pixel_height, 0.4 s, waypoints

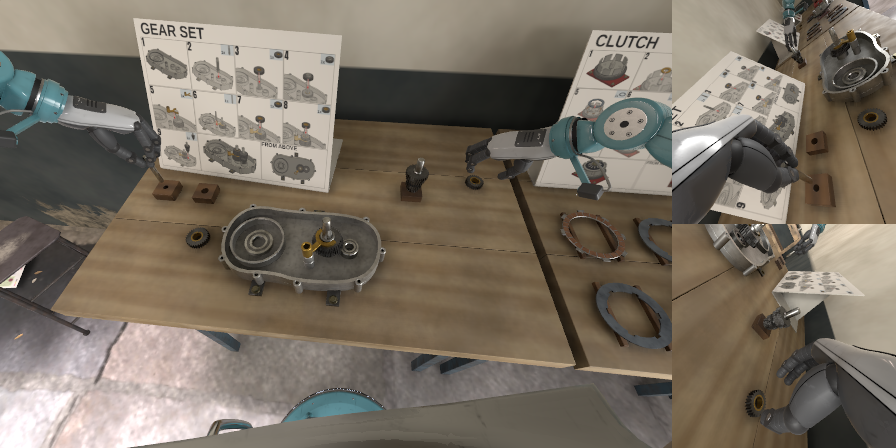R 322 412 426, 7 93 36, -92 -8 39, 47, tips 15 16 124, 24 78 125, 6 78 126. L -378 375 416, 5 100 3, -90 5 -44, 1, tips 16 -39 124, 24 -52 125, 6 -56 125. Base. Head -6 55. Camera 479, 0 82 57, 100 0 0

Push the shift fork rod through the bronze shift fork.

R487169067500500500501t500500500i500500500m500500500 L157149165499514499499t499491497i500502499m500505498 B500500500 E501500
